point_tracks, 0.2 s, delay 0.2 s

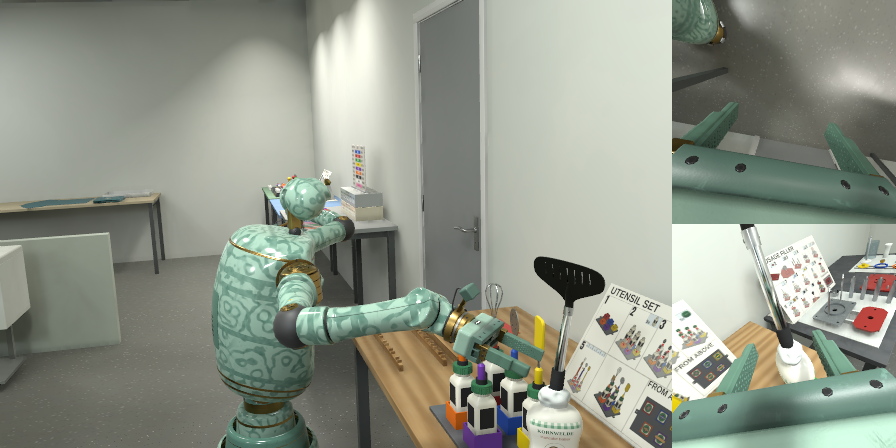R 338 240 1064, 80 35 -49, -57 16 -81, 70. L -162 136 2521, 4 99 17, -17 -16 97, 110. Base. Camera 1502, -5 -99 -16
0: (466.4, 329.9, 1.123)
1: (536.1, 351.4, 1.101)
2: (520.0, 369.0, 1.028)
10: (294.4, 227.3, 2.501)
11: (294.3, 252.6, 2.584)
12: (297.8, 259.1, 2.458)
base: (0.000, 0.000, 0.000)

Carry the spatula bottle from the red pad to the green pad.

0: (432.1, 306.2, 1.156)
1: (499.1, 326.6, 1.133)
2: (481.1, 342.1, 1.061)
10: (294.4, 227.3, 2.501)
11: (294.3, 252.7, 2.584)
12: (297.8, 259.2, 2.458)
